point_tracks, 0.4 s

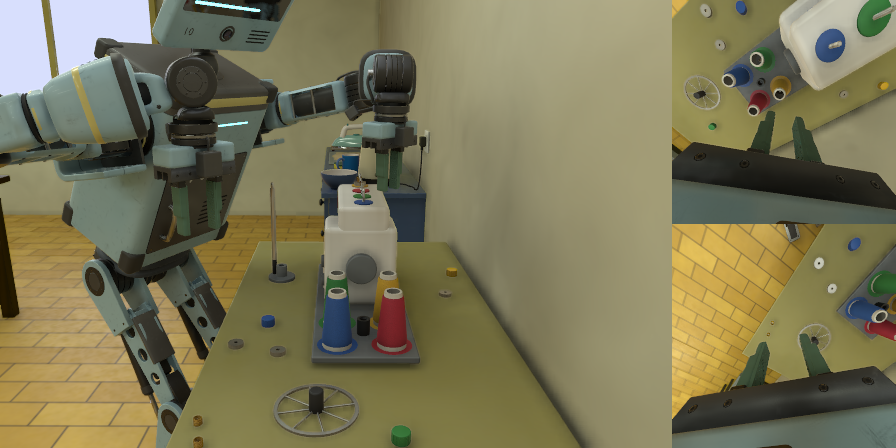R -208 -1 820, -1 96 26, 67 -19 72, 44. L 103 -79 1061, -1 96 27, 71 -18 68, 26. Base. Camera 517, 0 -96 -27
0: (193.3, 143.4, 0.789)
1: (180.0, 226.7, 0.798)
2: (215.5, 218.7, 0.843)
10: (389.8, 120.8, 1.029)
11: (394.9, 181.1, 1.077)
12: (379.8, 184.2, 1.046)
base: (0.000, 0.000, 0.000)

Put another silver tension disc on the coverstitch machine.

0: (227.3, 187.2, 0.858)
1: (216.2, 263.9, 0.866)
2: (244.8, 253.7, 0.915)
10: (389.9, 120.8, 1.029)
11: (395.0, 181.1, 1.077)
12: (379.9, 184.2, 1.046)
